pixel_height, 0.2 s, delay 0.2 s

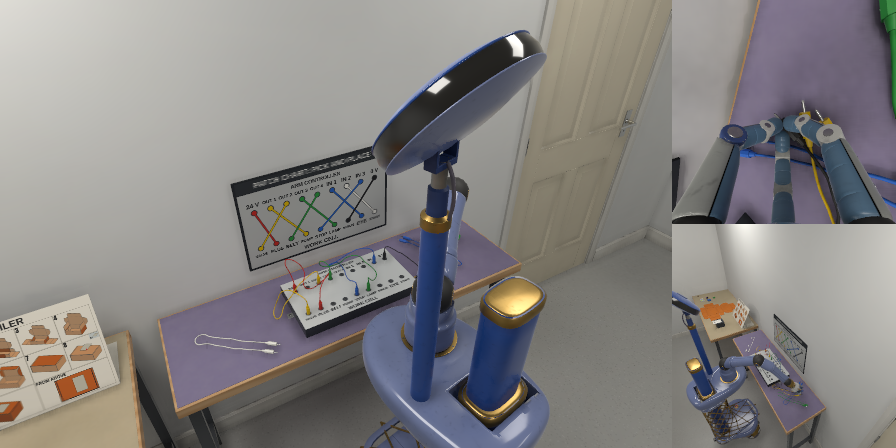R 323 1136 1501, -14 84 53, 24 54 -80, 5, tips 0 -10 146, 10 2 147, -11 4 147. Base. Camera 1157, -3 57 82, 100 6 0

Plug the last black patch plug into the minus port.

R425238019500500500499t500500500i497506500m504503500 B500500500
